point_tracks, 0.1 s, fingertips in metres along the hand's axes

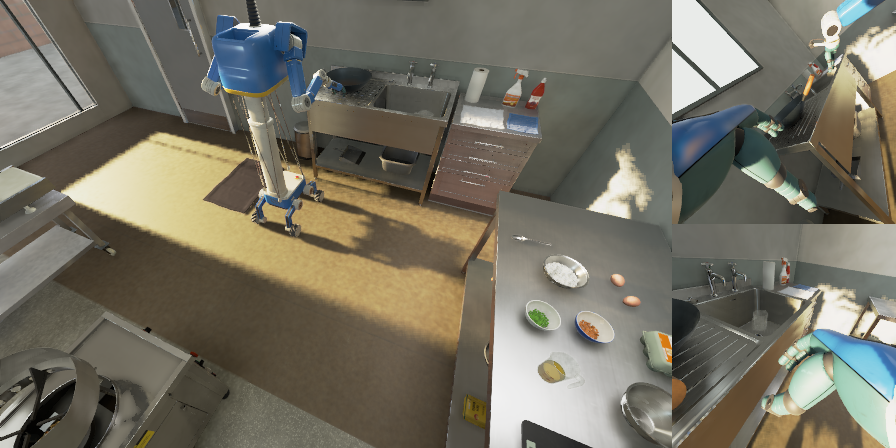R 25 -980 2061, 17 16 97, 96 19 -20, 54, tips 15 13 124, 21 81 125, 4 81 125. L -569 -1113 2150, 48 48 73, -83 52 21, 96, tips 15 12 123, 21 -106 124, 4 -106 125. Base. Camera 1724, -2 -67 -75
0: (335.6, 82.2, 1.944)
1: (333.6, 92.2, 2.068)
2: (343.0, 93.2, 2.054)
3 thumb: (0.015, 0.013, 0.124)
4 index: (0.021, 0.081, 0.125)
5 middle: (0.004, 0.081, 0.125)
10: (251.7, 67.4, 2.062)
11: (256.7, 85.7, 2.162)
12: (268.2, 76.5, 2.138)
13 thumb: (0.015, 0.012, 0.123)
14 index: (0.021, -0.106, 0.124)
15 middle: (0.004, -0.106, 0.125)
base: (0.000, 0.000, 0.000)

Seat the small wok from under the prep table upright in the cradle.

0: (336.1, 82.4, 1.944)
1: (333.9, 92.4, 2.068)
2: (343.4, 93.4, 2.054)
3 thumb: (0.015, 0.012, 0.124)
5 middle: (0.004, 0.082, 0.125)
10: (252.1, 67.3, 2.061)
11: (257.0, 85.7, 2.161)
12: (268.6, 76.5, 2.137)
base: (0.005, -0.022, -0.028)
